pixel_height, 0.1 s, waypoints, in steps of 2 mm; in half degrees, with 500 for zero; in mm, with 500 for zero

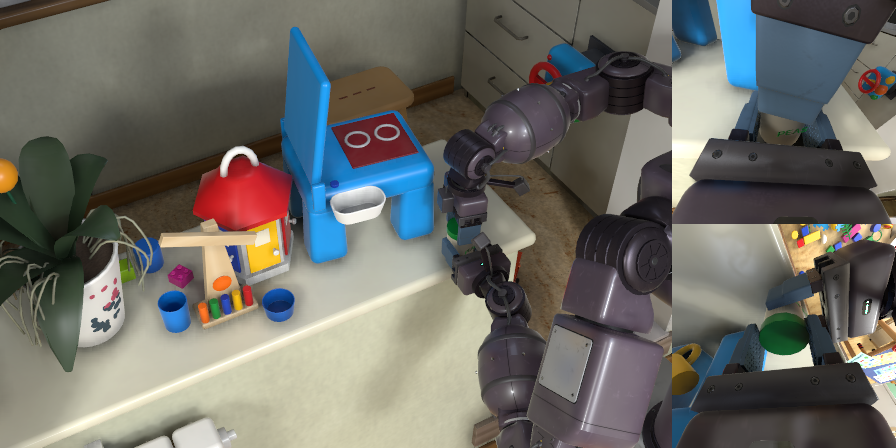R 191 1115 1123, 0 100 0, 22 0 -98, 54. L 191 1159 1120, -38 2 92, 92 0 38, 49. Camera 2064, -3 70 71, 100 4 0

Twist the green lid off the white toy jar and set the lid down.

R462226475500489500513 L460242453498500501491
